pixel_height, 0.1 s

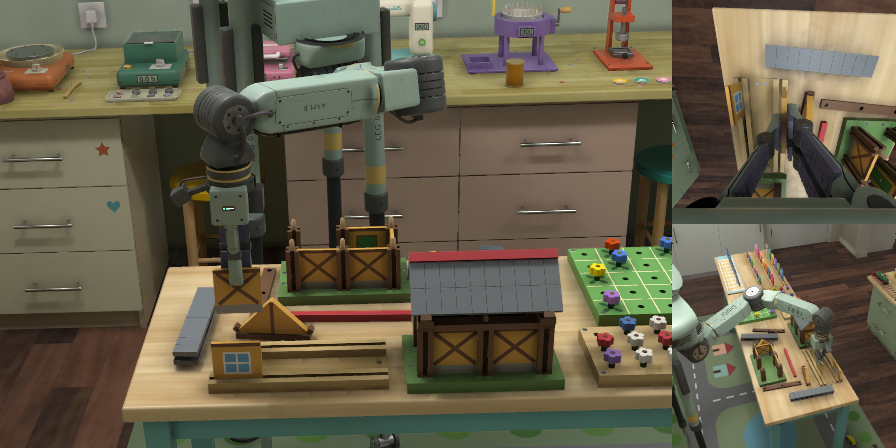R -170 689 1363, -1 100 -1, -3 1 100, 5. Base. Camera 831, -1 41 91, 100 3 0

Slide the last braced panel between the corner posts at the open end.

R241251163500488500495 B500500500
